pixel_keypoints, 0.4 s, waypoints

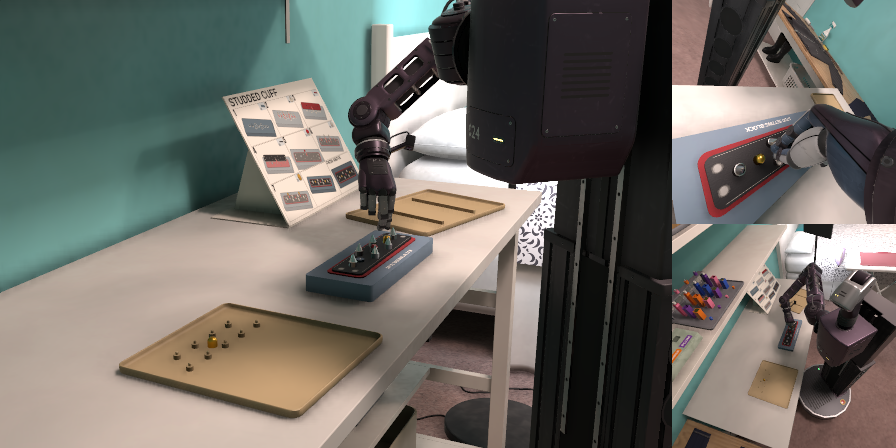R 85 0 1458, -1 96 28, 13 27 -95, 0, tips 11 35 104, 19 39 104, 6 43 104, -9 34 50, -18 34 46. Base. Camera 475, 0 -96 -27

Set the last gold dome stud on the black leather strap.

R510413433509515436510522431t501495500i501511502m500507501r500498504l500500502 B500500500
